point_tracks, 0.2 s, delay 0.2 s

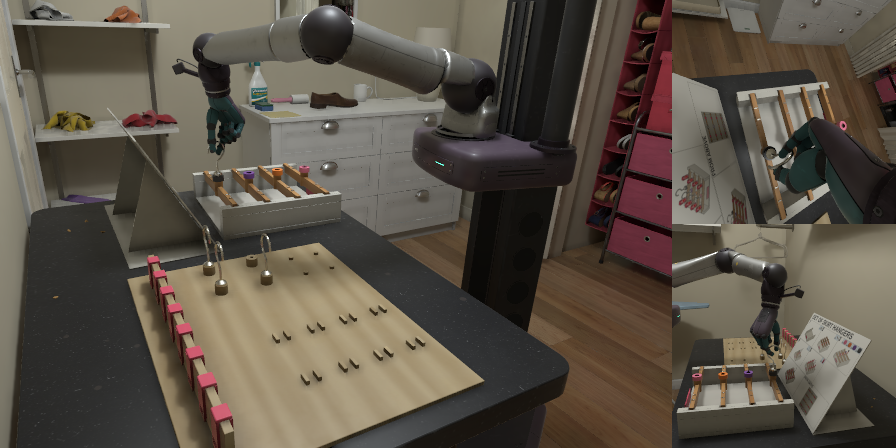R -301 -188 1240, -19 98 1, 34 5 94, 3, tips 15 34 123, 16 60 124, 7 44 66, -10 40 59, -21 40 53. Base. Camera 1223, 3 -93 -37
0: (223.9, 100.8, 1.239)
1: (212.5, 147.0, 1.229)
2: (217.7, 148.8, 1.251)
3: (0.015, 0.034, 0.123)
4: (0.016, 0.060, 0.124)
5: (0.007, 0.044, 0.066)
6: (-0.010, 0.040, 0.059)
7: (-0.021, 0.040, 0.053)
base: (0.000, 0.000, 0.000)

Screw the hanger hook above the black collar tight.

0: (217.6, 96.2, 1.239)
1: (213.8, 143.0, 1.224)
2: (216.5, 144.8, 1.250)
3: (0.015, 0.031, 0.124)
4: (0.016, 0.062, 0.125)
5: (0.007, 0.044, 0.069)
6: (-0.010, 0.040, 0.062)
7: (-0.021, 0.039, 0.057)
